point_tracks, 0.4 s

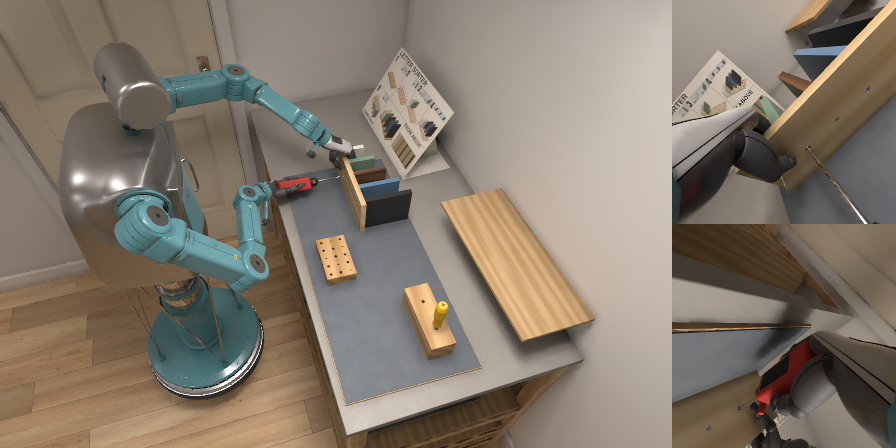R -122 -131 1588, 95 -19 24, -30 -32 90, 35, tips 7 20 123, 23 68 125, 4 73 126. L 22 -197 1616, 5 62 79, -98 17 -7, 9, tips 17 -41 121, 21 -65 127, 6 -64 126. Base. Camera 1219, 0 -63 -78
0: (264.0, 190.5, 1.559)
1: (300.9, 186.4, 1.563)
2: (297.2, 182.5, 1.613)
3: (0.007, 0.020, 0.123)
4: (0.023, 0.068, 0.125)
5: (0.004, 0.073, 0.126)
10: (339.9, 139.4, 1.521)
11: (337.2, 166.5, 1.615)
12: (345.4, 165.1, 1.617)
13: (0.017, -0.041, 0.121)
14: (0.021, -0.065, 0.127)
15: (0.006, -0.064, 0.126)
base: (0.000, 0.000, 0.000)

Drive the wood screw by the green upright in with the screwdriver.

0: (268.5, 190.0, 1.558)
1: (304.9, 185.7, 1.569)
2: (302.2, 182.7, 1.606)
3: (0.018, 0.055, 0.112)
4: (0.021, 0.047, 0.118)
5: (0.004, 0.058, 0.121)
10: (338.5, 144.7, 1.535)
11: (335.7, 171.1, 1.627)
12: (341.3, 170.5, 1.629)
13: (0.022, -0.076, 0.100)
14: (0.019, -0.027, 0.108)
15: (0.005, -0.043, 0.117)
